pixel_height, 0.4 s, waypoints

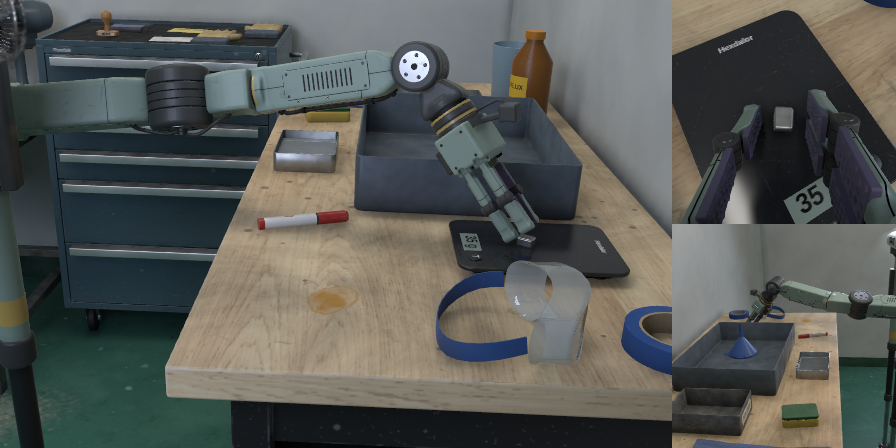R 257 385 1008, 56 75 -36, -52 -2 -85, 38. Camera 439, 1 37 93, 100 -3 0

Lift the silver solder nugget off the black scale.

R524224046500500499500
